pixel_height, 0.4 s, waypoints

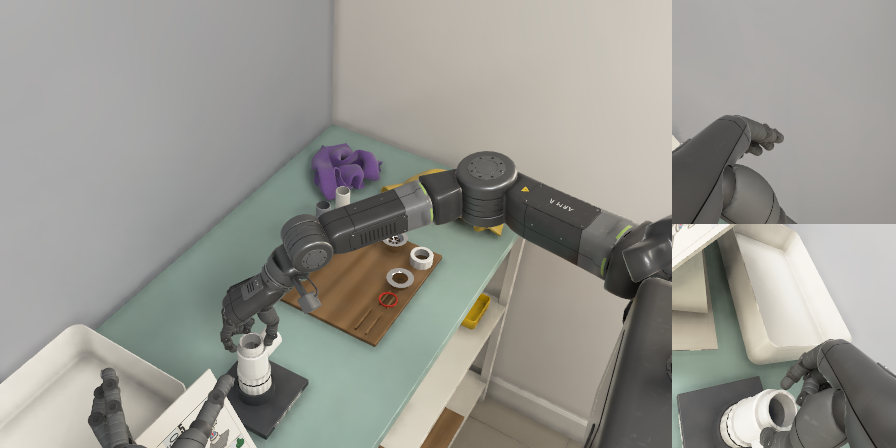R -128 987 804, 0 100 0, -97 0 -25, 27, tips 15 18 125, 15 76 125, 6 44 75, -10 41 66, -22 39 60. L -161 621 452, 2 -17 98, 100 1 -2, 96, tips 15 12 123, 21 -106 124, 4 -106 125, -13 -107 122, -28 -104 102. Base. Camera 1142, 1 66 75, 100 -2 0

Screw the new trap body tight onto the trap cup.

R249342155500503500480t499503500i500496500m500501500r500500500l500500500 L165383520 B500500500
